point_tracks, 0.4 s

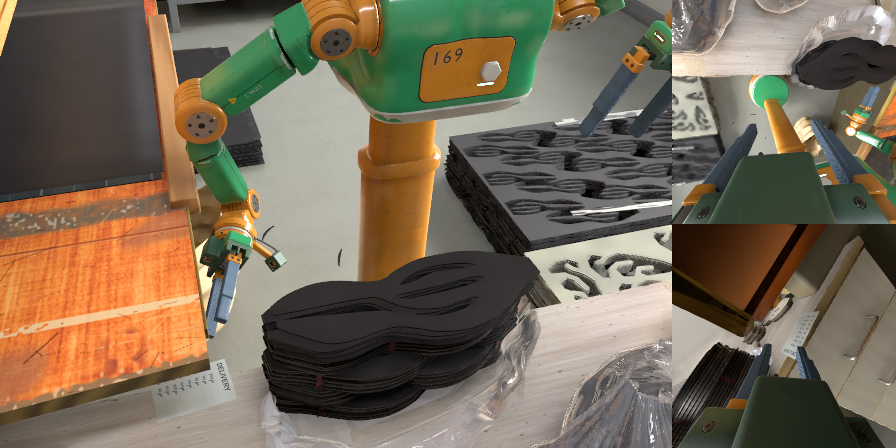R -171 139 916, -6 74 -67, -50 56 66, 36. L 353 -124 815, -31 66 68, -89 5 -45, 80. Camera 725, 0 -78 -63
0: (228.8, 255.4, 0.997)
1: (222.2, 311.5, 0.898)
2: (207.5, 329.5, 0.935)
10: (677.8, 44.7, 0.732)
11: (585.6, 124.6, 0.792)
12: (640.5, 126.1, 0.837)

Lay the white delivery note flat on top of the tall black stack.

0: (226.6, 264.4, 1.011)
1: (215.0, 317.5, 0.909)
2: (211.5, 338.7, 0.948)
10: (677.7, 44.7, 0.733)
11: (585.5, 124.5, 0.792)
12: (640.5, 126.0, 0.837)
